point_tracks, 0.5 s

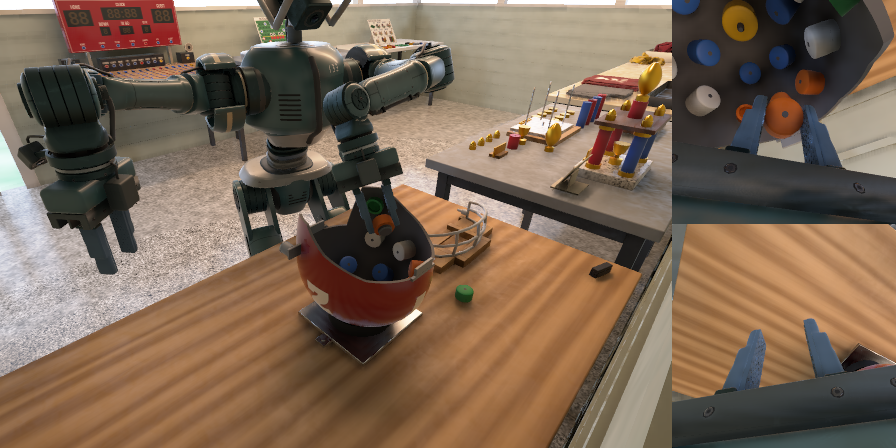R -298 41 519, -1 86 51, 8 -51 86, 40. L 81 -2 668, 31 94 18, 95 -30 -4, 34. Base. Camera 556, 0 -86 -51
0: (88.3, 171.5, 0.457)
1: (103.6, 266.5, 0.493)
2: (128.6, 241.3, 0.544)
10: (361.1, 155.5, 0.647)
11: (395.7, 217.0, 0.667)
12: (366.5, 226.2, 0.670)
base: (0.000, 0.000, 0.000)

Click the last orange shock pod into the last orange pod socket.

0: (88.1, 171.4, 0.458)
1: (103.6, 266.4, 0.493)
2: (128.6, 241.2, 0.544)
10: (356.7, 213.1, 0.659)
11: (380.7, 279.1, 0.651)
12: (369.4, 281.9, 0.654)
